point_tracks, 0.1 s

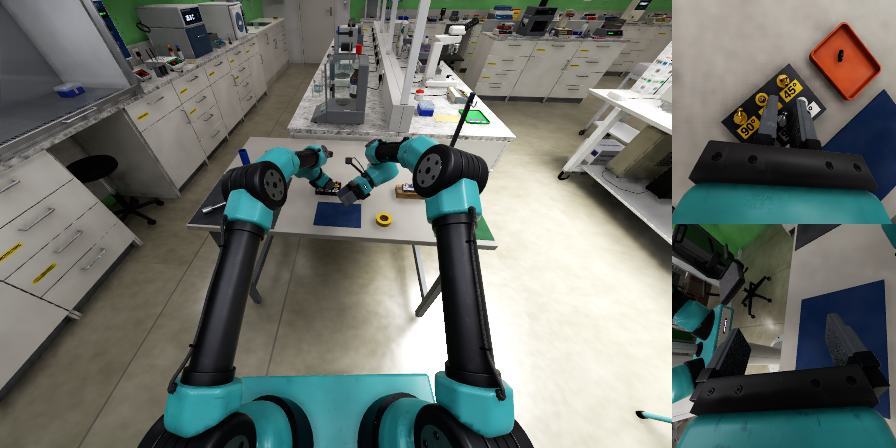R 25 -97 837, -83 56 6, -15 -32 94, 94. L -30 -180 1008, 52 24 82, 57 61 -55, 18. Camera 1500, 0 -68 -74
0: (368.6, 178.7, 0.830)
1: (344.6, 200.5, 0.784)
2: (339.3, 194.1, 0.890)
10: (312.2, 171.5, 0.910)
11: (330.8, 185.1, 0.997)
12: (326.1, 180.8, 1.018)

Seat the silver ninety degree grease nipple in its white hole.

0: (368.6, 178.7, 0.830)
1: (344.6, 200.5, 0.784)
2: (339.3, 194.1, 0.891)
10: (312.0, 168.5, 0.899)
11: (331.1, 182.9, 0.985)
12: (325.7, 177.9, 1.009)
